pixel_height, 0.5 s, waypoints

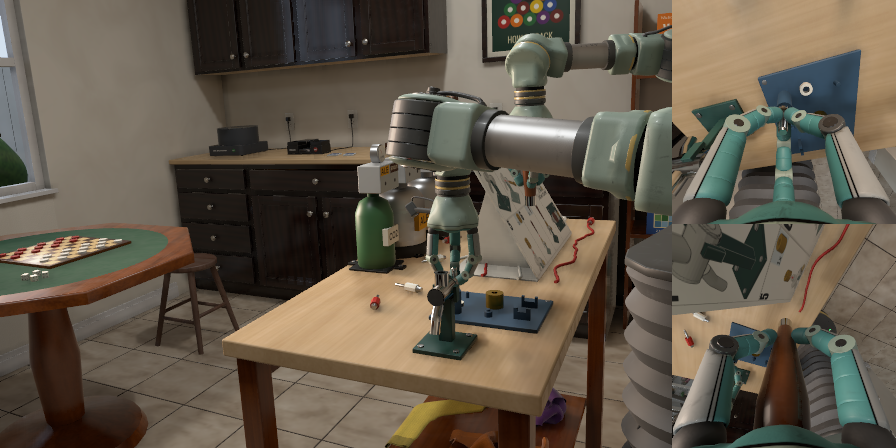R 378 198 1209, 0 100 0, 80 0 -60, 20, tips 0 -17 145, 16 9 145, -16 9 145. L 190 335 1036, 0 100 0, 24 1 97, 4, tips 0 9 146, 9 -5 146, -9 -5 146. Base. Camera 411, -1 21 98, 100 7 0

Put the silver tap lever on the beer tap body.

R529179213500500500485t501507496i485491491m509498497 L451225172500500500496t500487493i483511488m518510488 B500500501
